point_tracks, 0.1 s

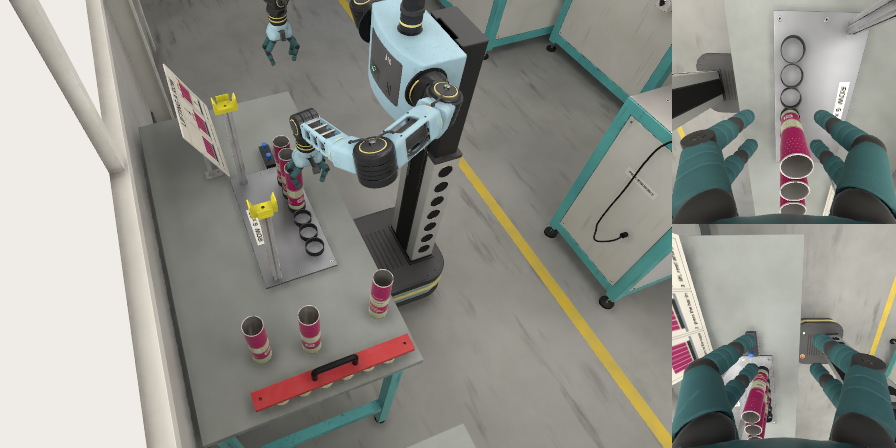R -193 -597 1673, 0 59 81, 93 -29 21, 59, tips 19 -38 131, 19 38 131, -19 38 131, -19 -38 131. L -86 -143 1444, -1 58 81, -93 29 -22, 61, tips 19 39 131, 19 -39 131, -19 -38 131, -19 38 131. Base. Camera 2079, 0 -59 -81
0: (277.6, 24.3, 1.576)
1: (270.2, 58.0, 1.665)
2: (291.6, 53.2, 1.681)
3: (0.019, -0.038, 0.131)
4: (0.019, 0.038, 0.131)
5: (-0.019, 0.038, 0.131)
6: (-0.019, -0.038, 0.131)
10: (305.7, 148.7, 1.347)
11: (294.6, 180.0, 1.435)
12: (319.5, 172.9, 1.453)
13: (0.019, 0.039, 0.131)
14: (0.019, -0.039, 0.131)
15: (-0.019, -0.038, 0.131)
16: (-0.019, 0.038, 0.131)
base: (0.000, 0.000, 0.000)

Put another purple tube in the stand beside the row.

10: (318.0, 162.7, 1.315)
11: (306.2, 194.2, 1.403)
12: (331.6, 186.6, 1.420)
14: (0.019, -0.040, 0.131)
15: (-0.019, -0.039, 0.131)
